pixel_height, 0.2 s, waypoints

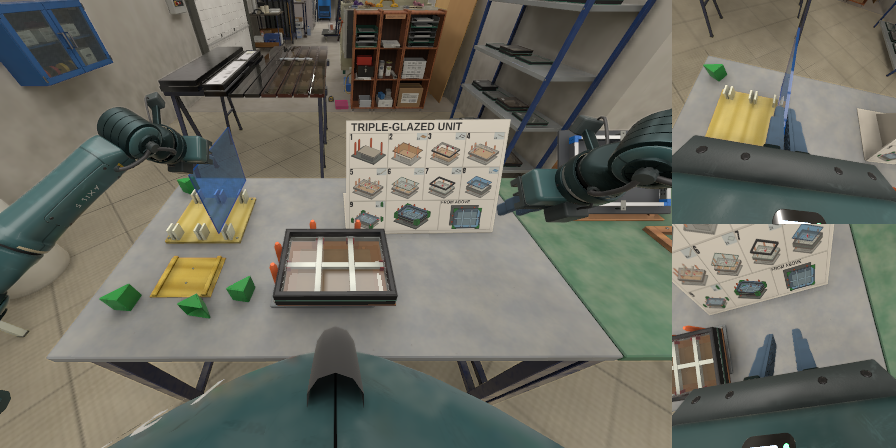R 329 297 337, -1 85 53, 100 1 1, 24. L -314 304 526, 3 65 76, 100 -1 -3, 4. Base. Head 0 45. Camera 548, 0 71 71, 100 0 0

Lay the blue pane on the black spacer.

R512208252500500500501 L209153264508515506496 B500500500
